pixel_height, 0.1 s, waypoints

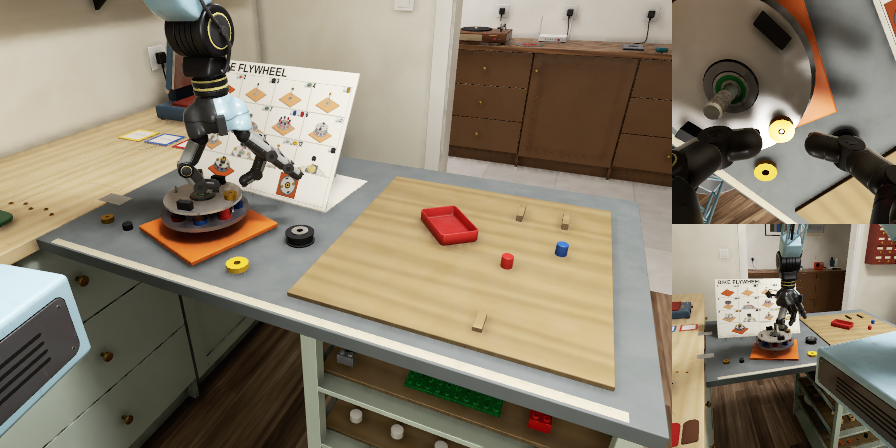R -207 372 839, 5 100 2, 94 -5 35, 35, tips 0 -31 158, 30 124 158, 0 28 160, -30 125 157. Camera 474, -1 48 88, 100 2 0

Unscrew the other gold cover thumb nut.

R230189096500500500499t500499499i500501499m500500500r500500500
